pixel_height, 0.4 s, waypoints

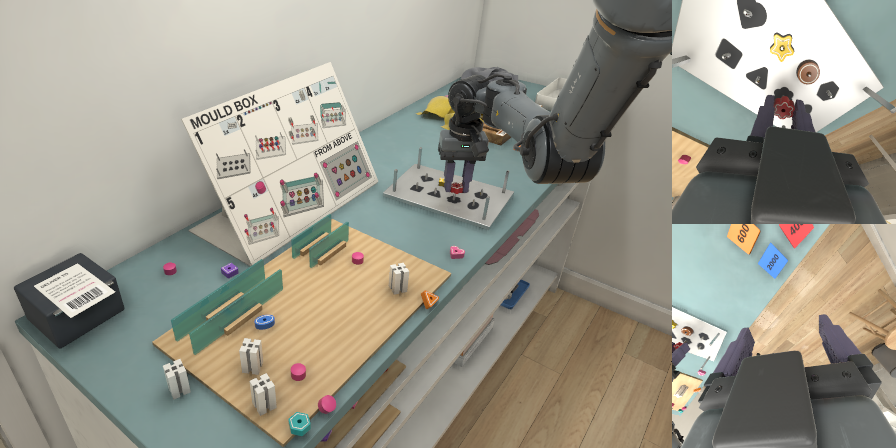R 603 457 1203, 0 100 0, 98 0 21, 94. L 273 604 1038, 0 100 0, 100 0 -4, 28. Base. Camera 655, 0 57 82, 100 -1 0

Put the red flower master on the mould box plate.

R593095197 L455185048500500500472 B500500500
